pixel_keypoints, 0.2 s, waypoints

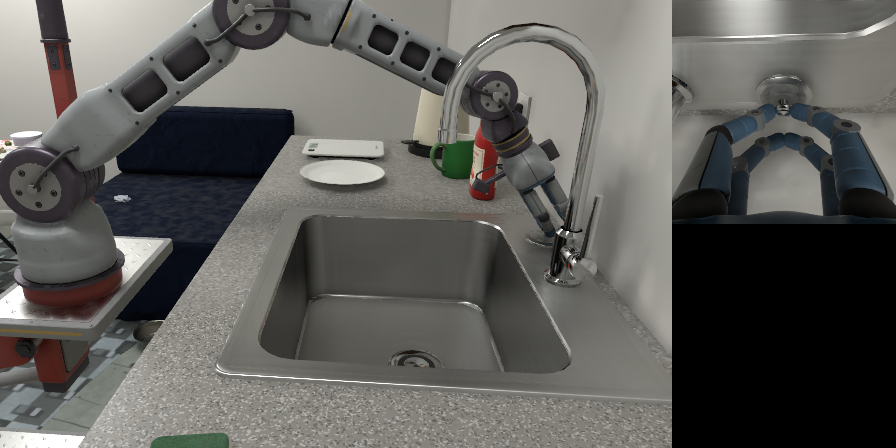R 376 -5 908, 55 79 27, 7 -37 93, 14, tips 18 -16 146, 18 15 145, -18 6 142, -18 -5 142. Base. Camera 545, 2 -93 -38

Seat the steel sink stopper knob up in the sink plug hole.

R676384487711476492707470477t500516493i500478490m500488494r500512494 B500500500
